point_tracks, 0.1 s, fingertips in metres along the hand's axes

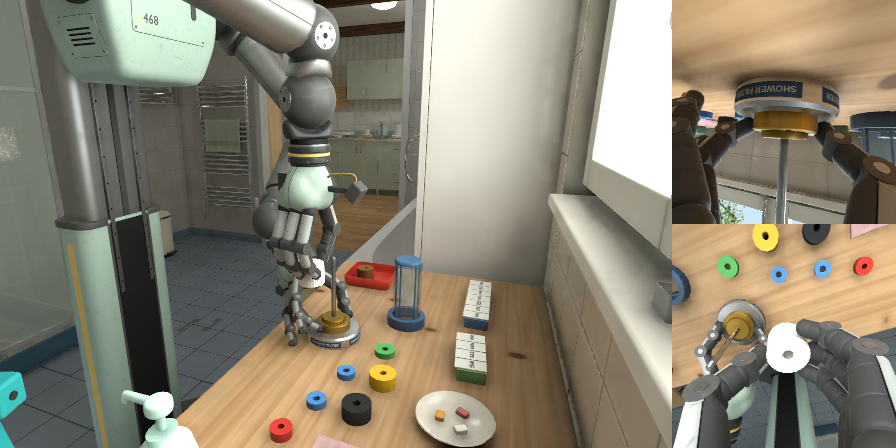R -36 57 609, 1 97 26, -59 21 -78, 33, tips 0 -22 145, 23 20 146, 0 28 148, -23 20 146. L -10 168 734, 53 75 -40, 74 -18 65, 52, tips 0 37 144, 23 -78 145, 0 -33 146, -23 -78 145. Base. Camera 385, 0 -97 -25
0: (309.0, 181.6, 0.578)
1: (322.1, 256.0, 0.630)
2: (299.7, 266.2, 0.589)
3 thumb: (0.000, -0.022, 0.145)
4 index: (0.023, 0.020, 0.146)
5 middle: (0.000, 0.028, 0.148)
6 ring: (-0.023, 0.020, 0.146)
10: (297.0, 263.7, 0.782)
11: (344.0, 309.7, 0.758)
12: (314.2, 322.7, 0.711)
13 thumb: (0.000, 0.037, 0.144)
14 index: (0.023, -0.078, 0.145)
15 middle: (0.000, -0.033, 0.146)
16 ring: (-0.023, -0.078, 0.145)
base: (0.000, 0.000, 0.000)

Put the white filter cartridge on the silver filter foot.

0: (320.9, 165.9, 0.614)
1: (328.1, 238.5, 0.661)
2: (315.5, 244.8, 0.629)
3 thumb: (0.000, -0.021, 0.144)
4 index: (0.023, 0.022, 0.146)
5 middle: (0.000, 0.022, 0.146)
6 ring: (-0.023, 0.023, 0.146)
10: (296.4, 264.8, 0.783)
11: (340.3, 312.2, 0.754)
12: (316.5, 322.6, 0.717)
13 thumb: (0.000, 0.005, 0.134)
15 middle: (0.000, 0.012, 0.127)
